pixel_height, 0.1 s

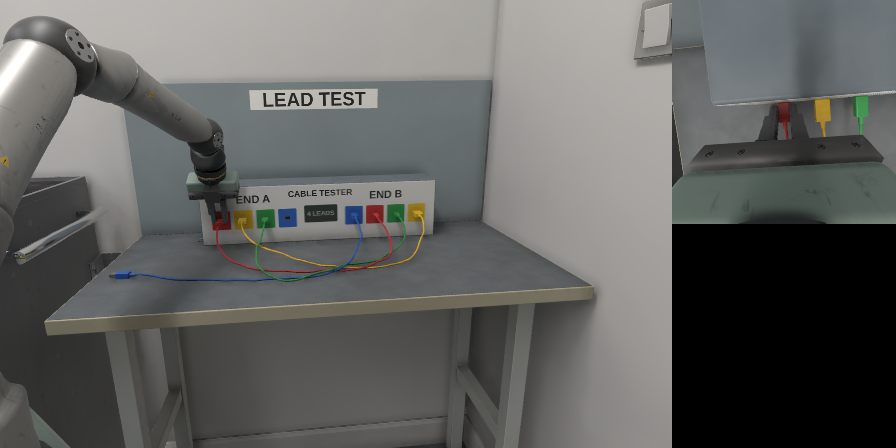R -289 257 1005, -5 91 41, 99 0 11, 15. Camera 334, 0 27 96, 100 2 0

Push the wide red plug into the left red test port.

R219217074501500500485
